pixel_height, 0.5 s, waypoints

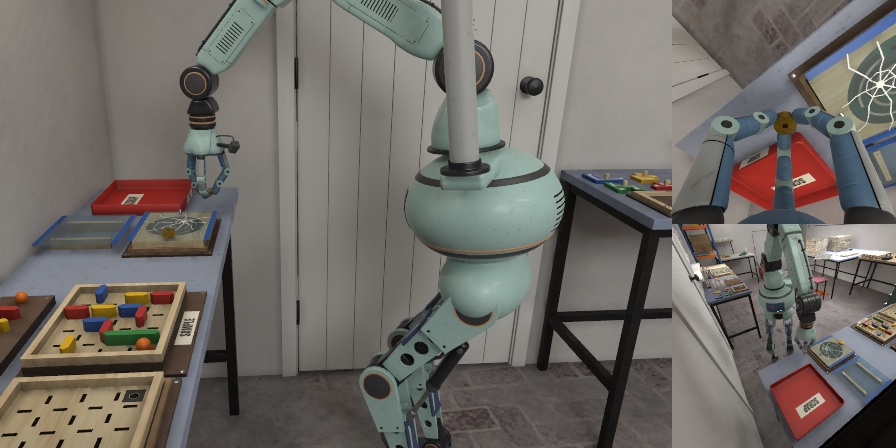R -299 389 1295, 0 100 1, -87 1 -49, 21, tips 0 -18 146, 17 9 147, -15 9 147. Base. Camera 457, 1 34 94, 100 -2 0

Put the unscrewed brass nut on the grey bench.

R211206020500530500485t500507497i489494495m509496496 B500500500
